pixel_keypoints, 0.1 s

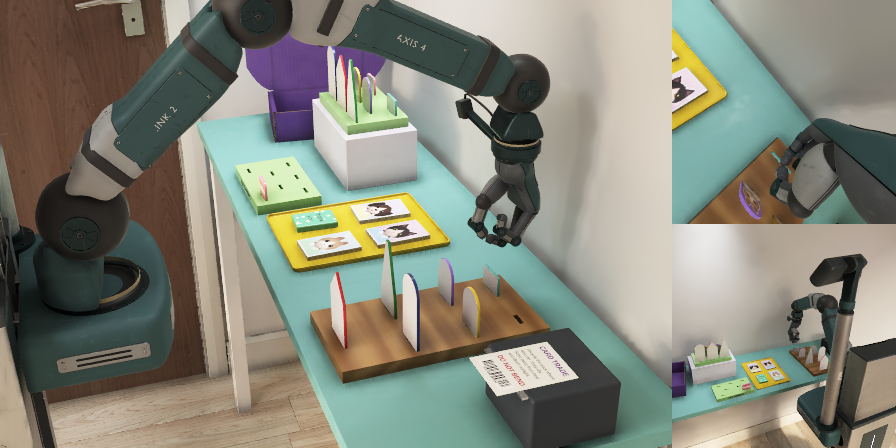R 206 28 1308, -53 83 16, 75 38 54, 0, tips 18 37 106, 19 57 108, 6 43 74. Base. Camera 714, -4 -89 -45

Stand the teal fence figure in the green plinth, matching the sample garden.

R705427488648528492661538493t500500500i500500500m500500500 B500500500
